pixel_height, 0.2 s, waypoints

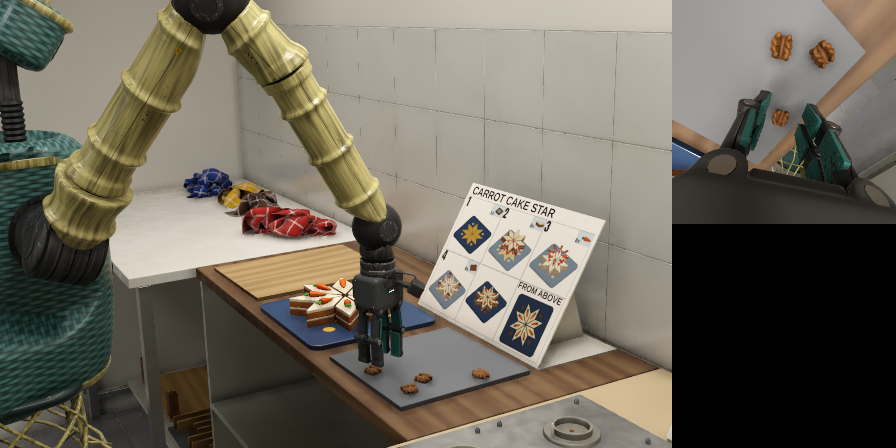R 58 617 1484, 0 100 0, -65 0 -76, 44. Base. Camera 677, -1 25 97, 100 4 0

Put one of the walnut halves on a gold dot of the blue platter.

R379358043500503500494 B500500500
